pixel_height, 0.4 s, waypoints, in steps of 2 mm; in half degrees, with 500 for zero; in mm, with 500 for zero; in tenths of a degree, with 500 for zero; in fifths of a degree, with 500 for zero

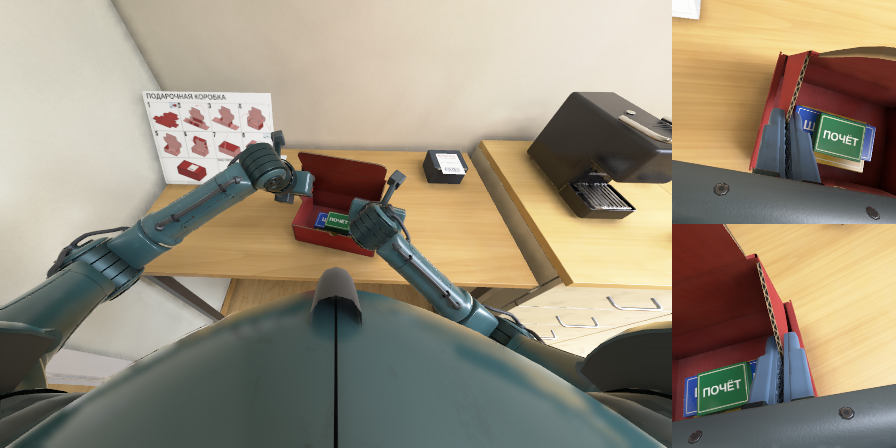R 108 422 380, 23 61 76, 95 3 -31, 3. L -94 407 427, 13 81 57, 98 -2 -20, 2. Base. Head 0 52. Camera 1372, 0 79 62, 100 0 0

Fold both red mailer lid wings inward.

R376217464534500489497 L298199473521500494498 B500500500 E505499
